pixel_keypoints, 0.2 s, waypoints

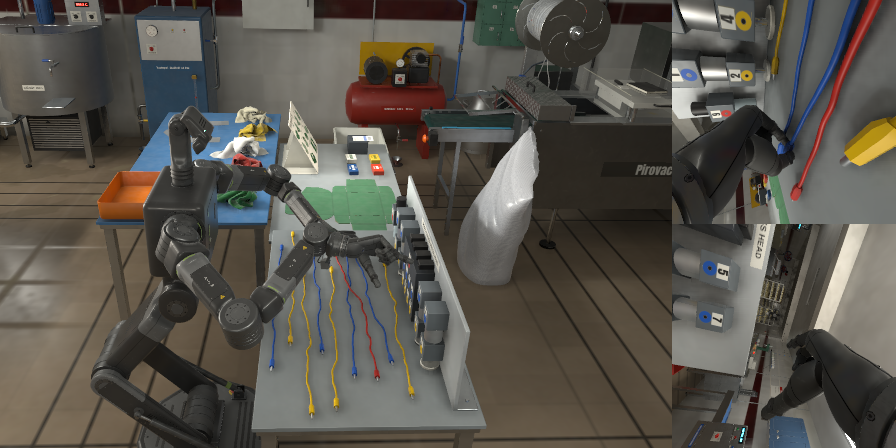R 149 124 1523, 64 63 -44, 77 -47 44, 72, tips 15 -12 123, 15 105 124, 6 43 74, -10 40 67, -21 39 60. L 44 105 2247, -4 30 95, -100 -2 -4, 3, tips 15 -34 124, 16 -58 125, 6 -46 62, -10 -43 55, -22 -42 51. Base. Camera 1181, 3 -88 -48

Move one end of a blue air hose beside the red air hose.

R523547498527616507561594500t500500500i500500501m500500500r500500500l500500500 L512527500508539500512539500t501485495i502515494m500500501r500500500l500500500 B500500500
